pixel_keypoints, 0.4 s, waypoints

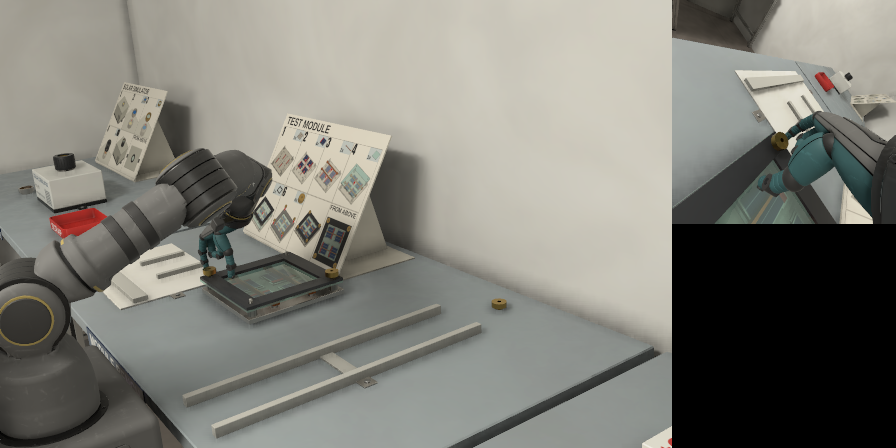R -223 86 1478, 8 95 30, -74 -15 66, 40, tips 13 5 104, 12 78 105, 6 36 62. Base. Camera 565, -8 -95 -30

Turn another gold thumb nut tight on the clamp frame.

R384479490401573492383566490t500500500i499494500m499500499 B500500500
